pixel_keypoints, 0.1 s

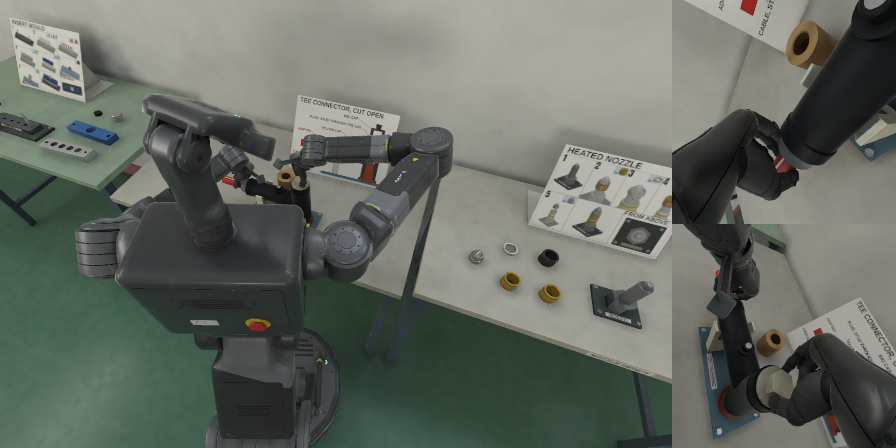R -119 -147 1086, -2 61 79, -44 -72 54, 18, tips 15 24 124, 14 70 125, 7 45 63, -10 43 56, -22 42 51. L -361 -154 1223, -48 55 69, -35 60 -72, 23, tips 15 -27 124, 22 -64 125, 4 -66 125, -13 -61 121, -27 -62 110. Base. Camera 996, 3 -61 -79

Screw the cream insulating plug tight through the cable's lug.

R461390500464436504463428498t504530490i505471490m500500500r500501500l501499501 L413405499401440504405434495t500472490i498519493m499505498r500503499l500500500 B500500500
